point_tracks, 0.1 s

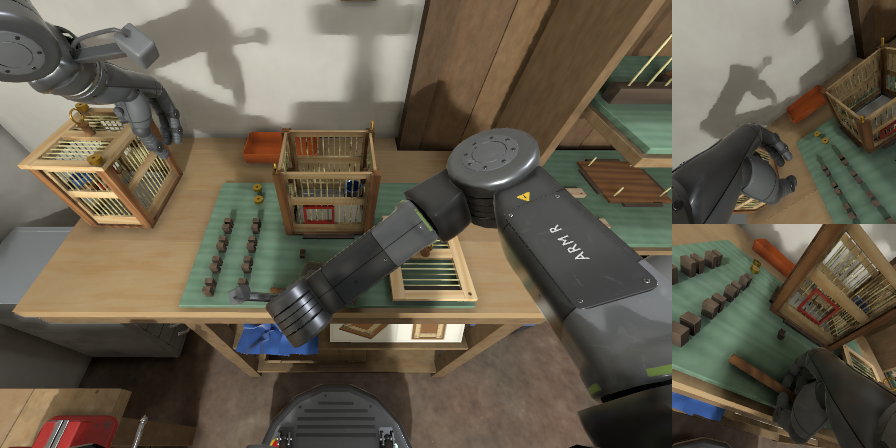R -47 155 600, 0 62 79, 16 -78 61, 1, tips 17 34 106, 18 57 108, 7 43 65, -10 41 58, -21 40 53. L -271 -128 447, 0 62 78, 0 78 -62, 20, tips 15 -30 124, 23 -65 125, 6 -64 125, -10 -40 66, -21 -39 59. Base. Head 0 50. Camera 1396, 0 -62 -78
0: (308.6, 268.0, 0.505)
1: (311.9, 300.3, 0.593)
2: (313.9, 291.3, 0.606)
3: (0.017, 0.034, 0.106)
4: (0.018, 0.057, 0.108)
5: (0.007, 0.043, 0.065)
6: (-0.010, 0.041, 0.058)
7: (-0.021, 0.040, 0.053)
10: (120.4, 61.8, 0.353)
11: (160.4, 150.3, 0.435)
12: (169.8, 135.1, 0.460)
13: (0.015, -0.030, 0.124)
14: (0.023, -0.065, 0.125)
15: (0.006, -0.064, 0.125)
16: (-0.010, -0.040, 0.066)
17: (-0.021, -0.039, 0.059)
base: (0.000, 0.000, 0.000)
head: (0.001, 0.874)

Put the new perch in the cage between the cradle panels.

0: (307.0, 256.9, 0.476)
1: (310.7, 292.4, 0.564)
2: (312.8, 283.4, 0.576)
3: (0.018, 0.037, 0.105)
4: (0.019, 0.053, 0.106)
5: (0.007, 0.044, 0.064)
6: (-0.011, 0.042, 0.057)
7: (-0.021, 0.041, 0.053)
10: (120.5, 61.7, 0.353)
11: (160.5, 150.1, 0.435)
12: (169.9, 135.1, 0.460)
13: (0.015, -0.030, 0.125)
14: (0.023, -0.064, 0.125)
16: (-0.010, -0.040, 0.067)
